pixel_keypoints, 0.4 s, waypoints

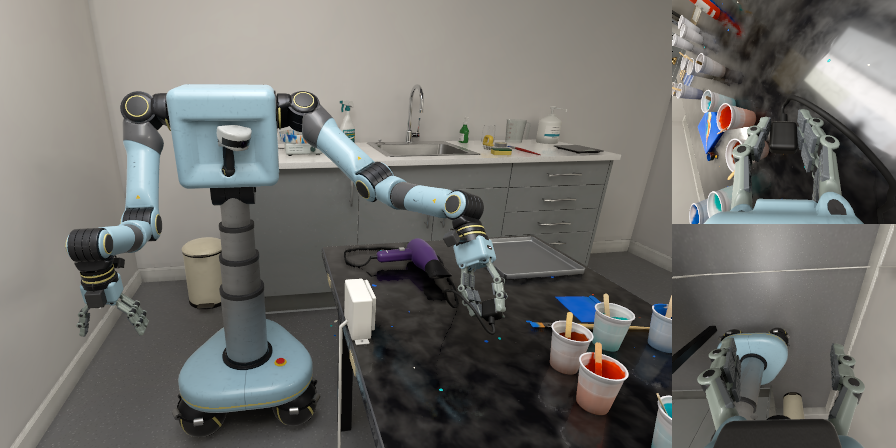R -514 250 909, -2 90 43, -99 5 -14, 104. L 301 170 775, 8 90 -42, -67 36 64, 35. Camera 1287, 1 -94 -34

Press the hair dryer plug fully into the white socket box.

R267595500 L621541515624627516633626554
